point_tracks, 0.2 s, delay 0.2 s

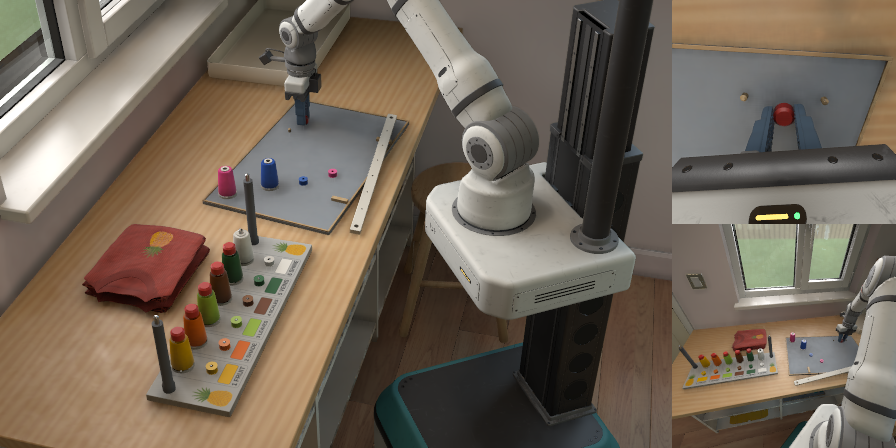R -79 -257 2268, 2 80 60, 27 -58 77, 22. Base. Camera 1176, -2 -80 -60
0: (299.8, 70.8, 2.196)
1: (299.5, 120.1, 2.251)
2: (304.7, 111.3, 2.284)
base: (0.000, 0.000, 0.000)

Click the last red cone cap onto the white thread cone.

0: (289.3, 64.6, 2.115)
1: (290.3, 115.4, 2.173)
2: (293.4, 107.1, 2.202)
